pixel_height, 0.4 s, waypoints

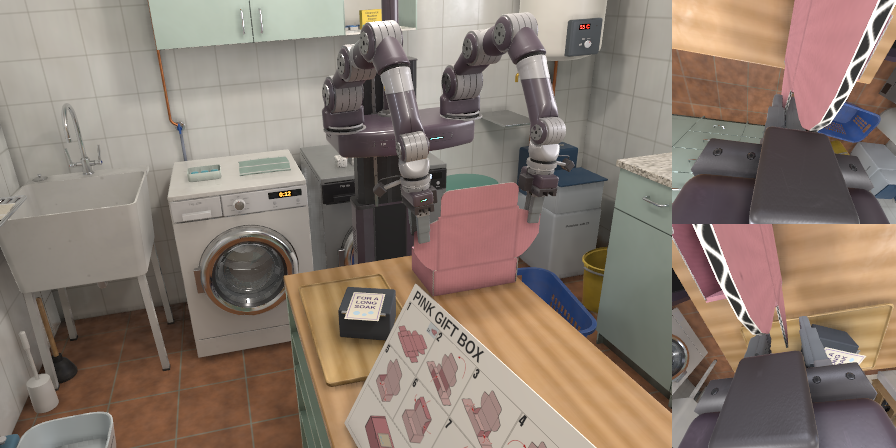R 175 559 1217, 8 100 2, 22 0 -98, 40. L 470 558 1282, -8 100 0, -21 -2 98, 6. Base. Camera 746, -2 39 92, 100 6 0

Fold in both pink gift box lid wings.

R419233186500500500460 L525214188500452499494 B500500500
